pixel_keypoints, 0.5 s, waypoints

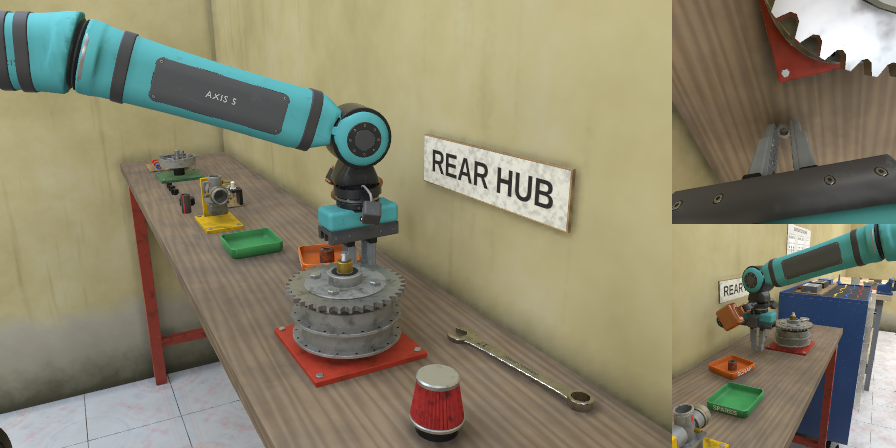R 37 87 918, 4 95 30, -91 15 -38, 16. Camera 385, -3 -95 -30

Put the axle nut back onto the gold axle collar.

R514391400522518401509520407
